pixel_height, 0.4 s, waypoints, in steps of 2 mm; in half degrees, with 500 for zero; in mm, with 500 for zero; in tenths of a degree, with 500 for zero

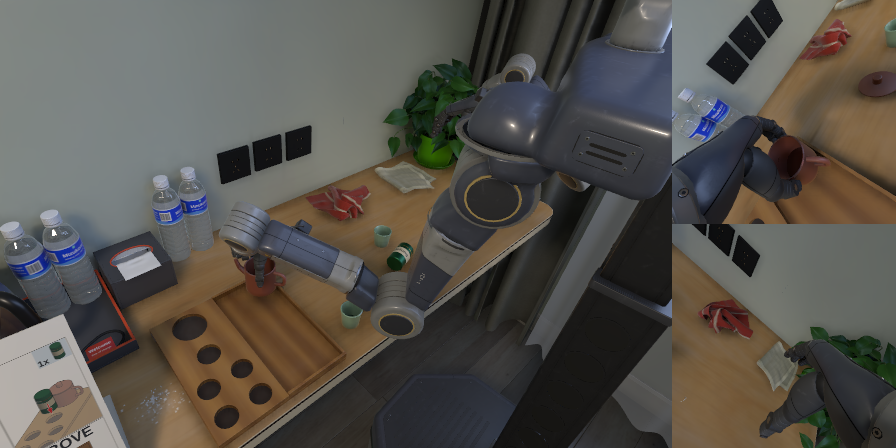R 342 489 1035, 0 100 0, -72 0 69, 96, tips 15 -12 123, 21 106 124, 4 106 125, -13 107 122, -28 104 102. L -141 631 652, 0 100 0, 21 0 -98, 60, tips 15 -10 125, 24 -85 125, 6 -84 125, -10 -42 56, -22 -42 51. Base. Camera 1472, 3 61 79, 100 -4 0

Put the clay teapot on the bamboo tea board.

L226282421500449500486t501477497i499513499m500511498r500500500l500500500 B500500500
